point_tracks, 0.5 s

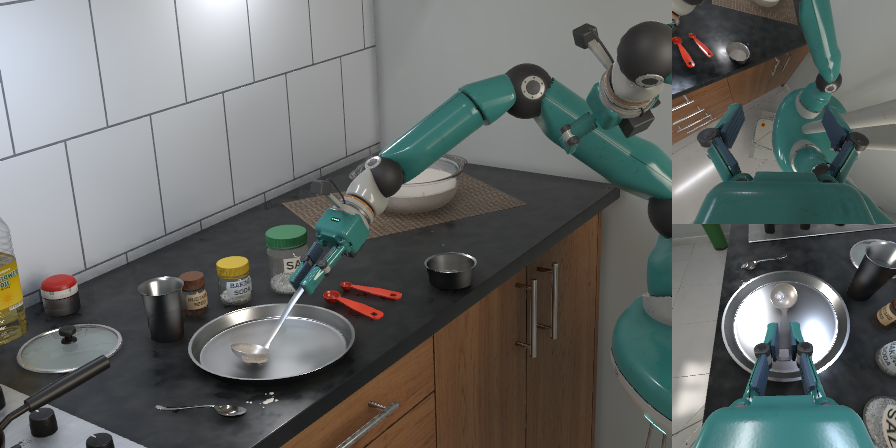R -50 90 1558, -55 73 -41, -74 -19 65, 14. L 363 -128 1338, 3 28 96, 91 -41 9, 96. Camera 707, -6 -94 -34
0: (344.6, 224.6, 1.607)
1: (311.1, 282.2, 1.547)
2: (295.9, 277.4, 1.569)
10: (623.3, 93.1, 1.223)
11: (638.2, 111.8, 1.344)
12: (563.4, 146.2, 1.333)

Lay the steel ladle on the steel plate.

0: (350.1, 244.9, 1.626)
1: (318.0, 304.1, 1.570)
2: (303.6, 299.3, 1.591)
10: (623.5, 93.1, 1.223)
11: (638.3, 111.8, 1.344)
12: (563.5, 146.2, 1.333)
